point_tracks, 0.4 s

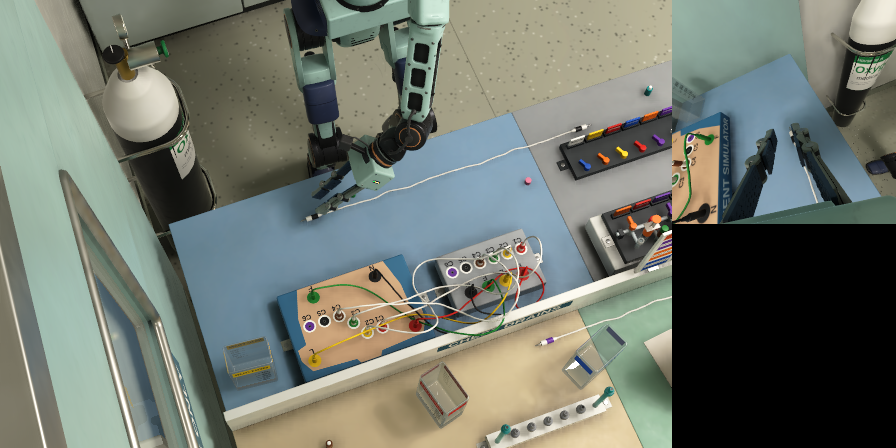R -27 -53 2079, -65 49 59, -22 -86 46, 28. Base. Camera 2838, -2 -39 -92
0: (359.5, 169.9, 2.009)
1: (325.2, 207.9, 2.068)
2: (320.4, 189.3, 2.090)
base: (0.000, 0.000, 0.000)

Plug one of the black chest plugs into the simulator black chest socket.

0: (357.3, 174.2, 2.041)
1: (321.3, 211.6, 2.094)
2: (314.6, 192.8, 2.112)
